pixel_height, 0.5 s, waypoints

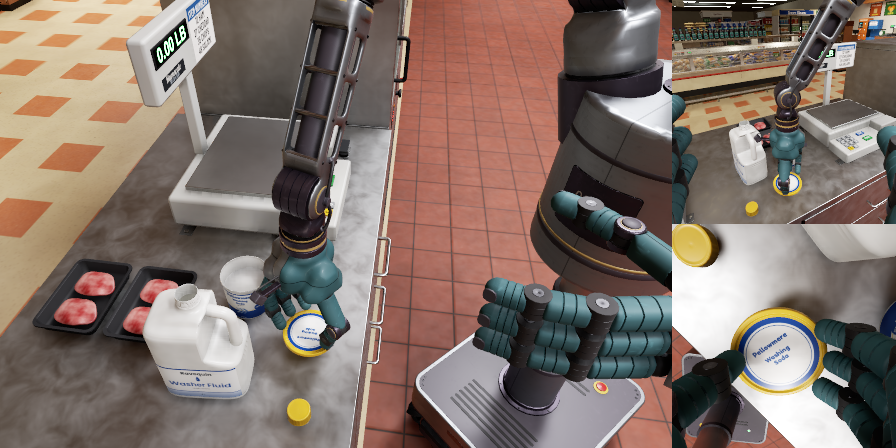R -63 837 612, -1 100 -1, -71 0 70, 86, tips 0 -58 232, 37 45 235, 0 56 235, -37 46 235. L 239 406 389, -81 7 59, 59 3 81, 202, tips 0 120 232, 37 -117 234, 0 -117 234, -37 -117 234. Camera 921, 0 67 74, 100 0 0

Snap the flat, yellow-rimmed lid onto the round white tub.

R283275170501496498485t500507499i500494499m500500500r500496499 L541255516500500500500
